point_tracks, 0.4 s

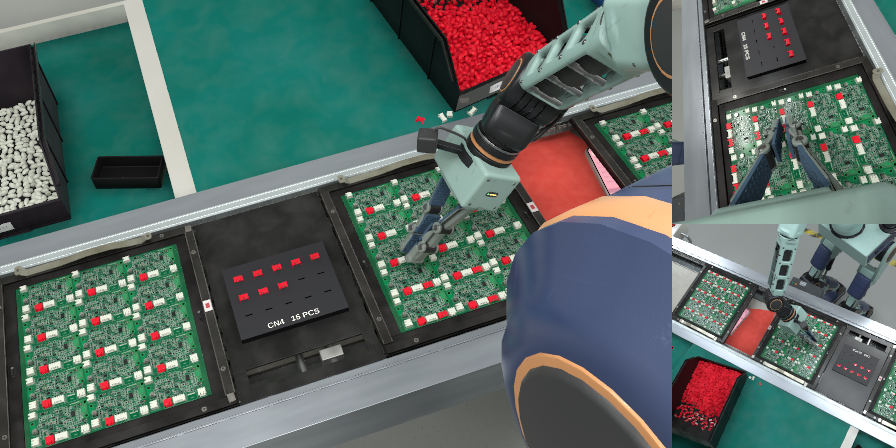R 113 31 1038, -43 67 60, -30 -73 61, 8. Base. Camera 898, -6 -62 -78
0: (461.5, 184.7, 0.966)
1: (419.3, 252.9, 1.029)
2: (411.9, 237.8, 1.046)
base: (0.000, 0.000, 0.000)

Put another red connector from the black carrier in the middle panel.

0: (460.0, 184.3, 0.969)
1: (417.9, 251.8, 1.033)
2: (411.0, 237.7, 1.049)
